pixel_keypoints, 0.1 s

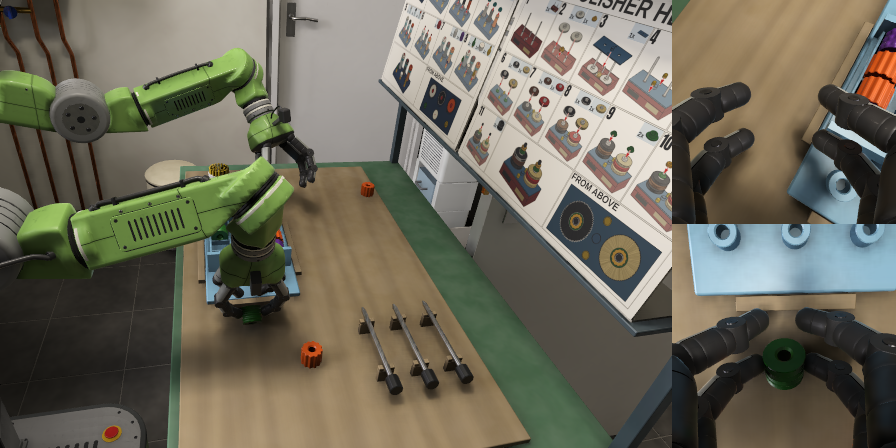R -138 124 774, -16 63 76, 97 -6 25, 17, tips 18 -17 145, 18 16 145, -18 21 146, -18 -22 146. L -86 -83 986, 44 90 5, -74 39 -55, 44, tips 18 30 146, 18 -30 146, -18 -30 146, -18 30 147. Base. Camera 582, 9 -83 -54

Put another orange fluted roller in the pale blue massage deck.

R416555499404612505424610504t500500500i500500500m500492498r500507498 L446360538466440533488420540i500500500m500500500r500501500 B500500500
